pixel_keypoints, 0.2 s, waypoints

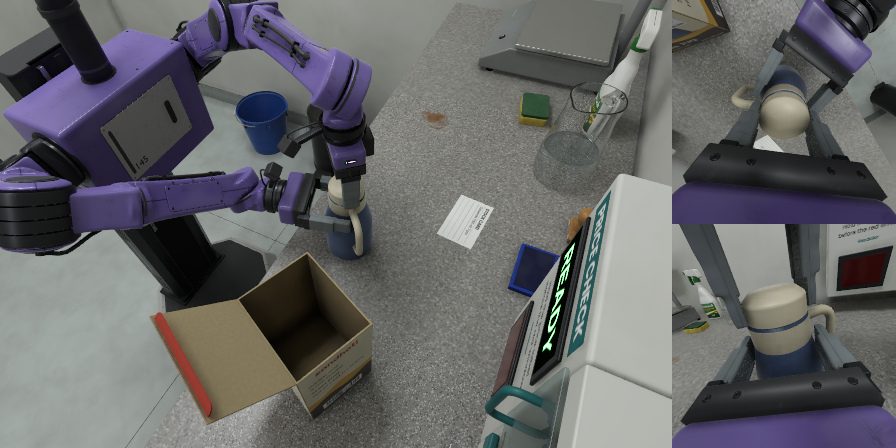R 23 -33 766, 98 16 -11, -19 79 -58, 81. L 19 -66 722, 6 59 80, -20 -78 59, 62. Camera 718, -6 -60 -80

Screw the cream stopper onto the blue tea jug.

R450459498515446495507502502 L506369505518426497502468512
